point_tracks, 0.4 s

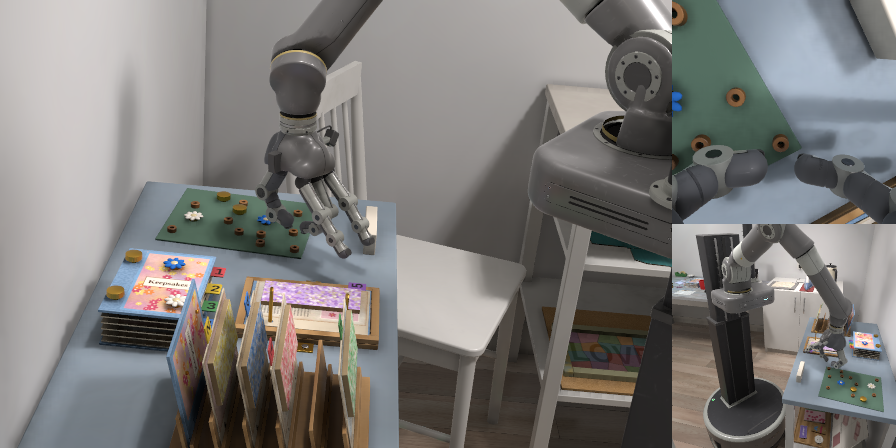R -64 9 1805, -2 91 41, 78 27 -57, 19, tips 0 -24 157, 30 122 159, 0 18 158, -30 122 159. Base. Camera 866, 7 -89 -45
0: (297.0, 160.9, 1.756)
1: (287.8, 225.1, 1.816)
2: (305.5, 231.5, 1.794)
3: (0.000, -0.024, 0.157)
4: (0.030, 0.122, 0.159)
5: (0.000, 0.018, 0.158)
6: (-0.030, 0.122, 0.159)
base: (0.000, 0.000, 0.000)

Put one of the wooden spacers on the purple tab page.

0: (294.6, 176.6, 1.765)
1: (284.5, 239.6, 1.826)
2: (304.2, 247.0, 1.802)
3: (0.000, -0.024, 0.158)
4: (0.030, 0.124, 0.157)
5: (0.000, 0.023, 0.160)
6: (-0.030, 0.125, 0.157)
